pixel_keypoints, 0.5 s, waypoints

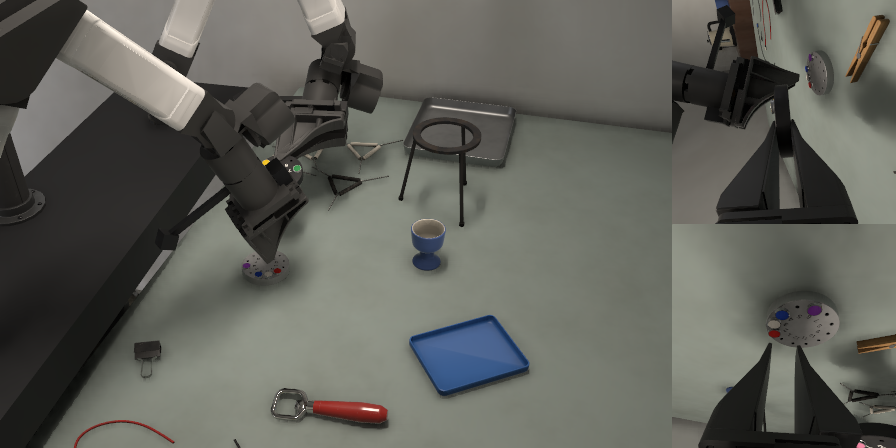R -102 40 1089, 41 60 69, -43 -54 72, 21. L -87 -101 1175, -13 81 -57, 9 58 81, 12. Camera 728, -3 -80 -60

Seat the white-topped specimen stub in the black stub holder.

R390485511436575508426551509 L456317500444407497441393503
